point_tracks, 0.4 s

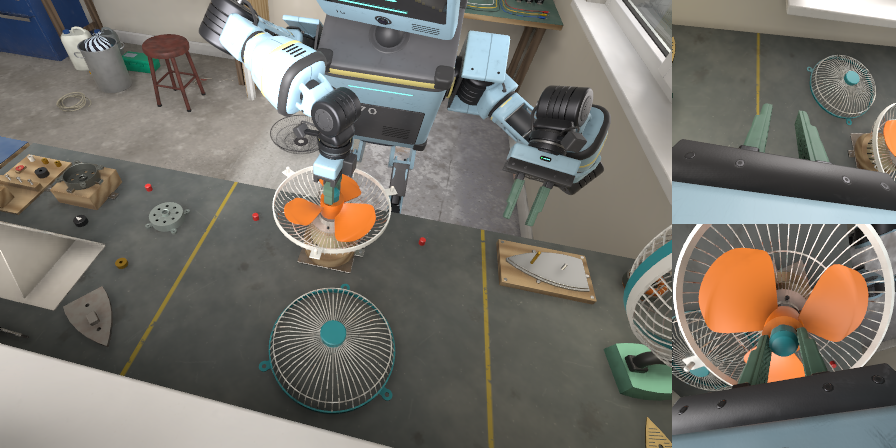R -8 -70 841, -4 65 76, 35 -70 62, 32. L 340 -15 690, -33 94 11, -91 -35 25, 30. Base. Camera 797, 4 -65 -76
0: (333.5, 149.4, 0.749)
1: (327.2, 199.5, 0.824)
2: (335.6, 184.4, 0.857)
10: (543.9, 152.7, 0.677)
11: (504.9, 210.3, 0.696)
12: (532.5, 219.5, 0.684)
base: (0.000, 0.000, 0.000)

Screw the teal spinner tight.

0: (333.7, 149.6, 0.747)
1: (326.6, 201.6, 0.819)
2: (336.5, 183.1, 0.858)
10: (544.0, 153.0, 0.677)
11: (505.0, 210.6, 0.696)
12: (532.6, 219.8, 0.684)
